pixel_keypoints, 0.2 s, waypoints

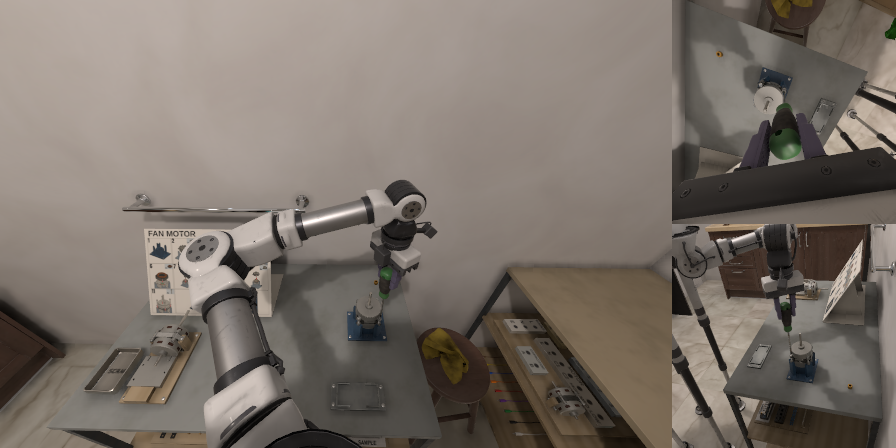R 131 137 563, 0 81 58, 51 50 -70, 33. Base. Camera 713, 0 -81 -58

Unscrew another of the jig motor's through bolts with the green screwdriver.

R557528506545572501555591509 B500500500
